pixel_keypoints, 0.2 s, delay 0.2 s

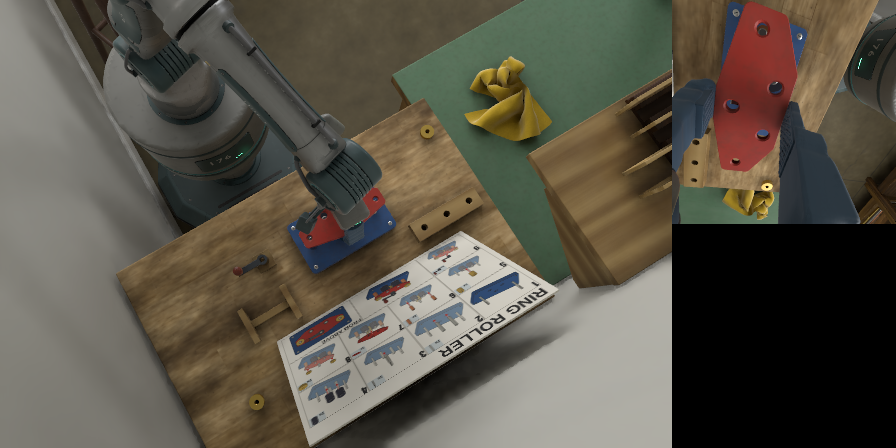R -7 -42 929, -7 8 99, -51 -86 3, 65. Camera 1033, 0 -18 -98

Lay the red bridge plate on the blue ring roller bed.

R499450506505490505485438505
